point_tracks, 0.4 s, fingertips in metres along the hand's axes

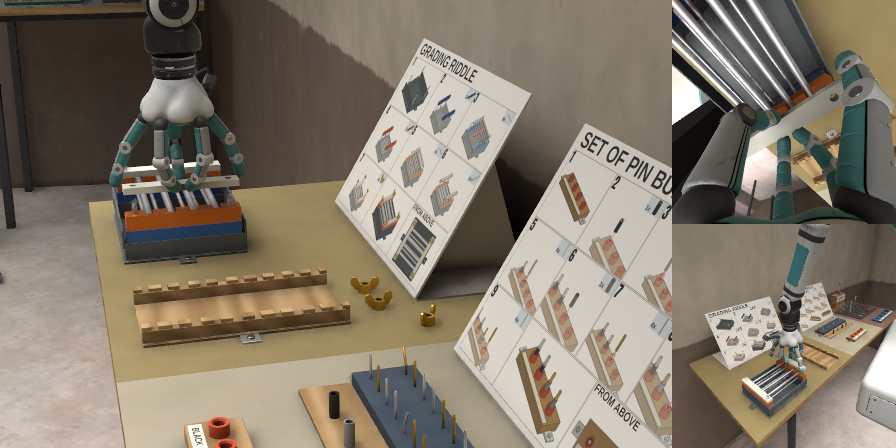R -220 -63 1589, 1 94 33, 25 31 -92, 22, tips 0 -20 146, 88 -29 145, 11 15 146, -11 15 146, -89 -29 145. Base. Camera 578, -1 -94 -33
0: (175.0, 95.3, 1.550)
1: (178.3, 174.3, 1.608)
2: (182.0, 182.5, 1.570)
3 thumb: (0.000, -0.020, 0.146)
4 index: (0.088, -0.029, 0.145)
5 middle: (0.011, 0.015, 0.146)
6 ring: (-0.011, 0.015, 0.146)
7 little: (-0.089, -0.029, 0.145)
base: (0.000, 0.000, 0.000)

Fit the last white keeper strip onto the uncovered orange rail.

0: (174.5, 99.5, 1.547)
1: (179.6, 179.5, 1.599)
2: (181.8, 185.0, 1.575)
3 thumb: (0.000, -0.004, 0.138)
4 index: (0.089, -0.029, 0.145)
5 middle: (0.007, 0.002, 0.140)
6 ring: (-0.008, 0.003, 0.140)
